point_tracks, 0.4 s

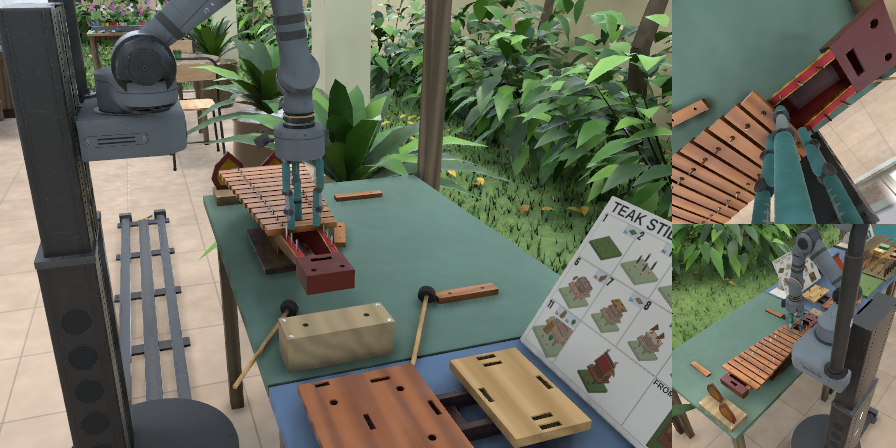R -71 -12 1273, 1 92 38, 31 36 -88, 46. Base. Camera 614, 0 -93 -38
0: (299.3, 162.4, 1.227)
1: (297.1, 212.0, 1.302)
2: (305.3, 223.0, 1.244)
base: (0.000, 0.000, 0.000)

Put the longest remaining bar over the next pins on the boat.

0: (299.2, 158.2, 1.224)
1: (296.8, 207.9, 1.300)
2: (305.3, 219.2, 1.239)
